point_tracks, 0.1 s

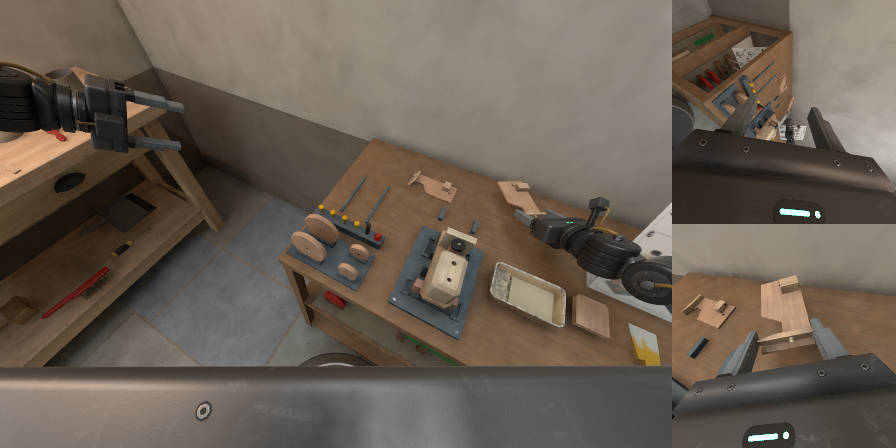R 551 -28 687, 0 -45 89, 100 -1 -1, 72. L -318 -191 485, 75 -6 66, 44 -70 -56, 71. Base. Head 0 55. Camera 1410, 0 -57 -82
0: (569.1, 233.7, 0.579)
1: (516.0, 213.0, 0.687)
2: (549.1, 212.7, 0.687)
10: (88.1, 112.0, 0.406)
11: (175.7, 103.8, 0.460)
12: (172.4, 146.4, 0.511)
base: (0.000, 0.000, 0.000)
head: (-0.002, 0.959)

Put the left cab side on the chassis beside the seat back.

0: (583.7, 219.1, 0.530)
1: (525.7, 203.6, 0.644)
2: (558.0, 201.3, 0.639)
10: (88.0, 112.0, 0.406)
11: (175.5, 103.8, 0.460)
12: (172.3, 146.4, 0.511)
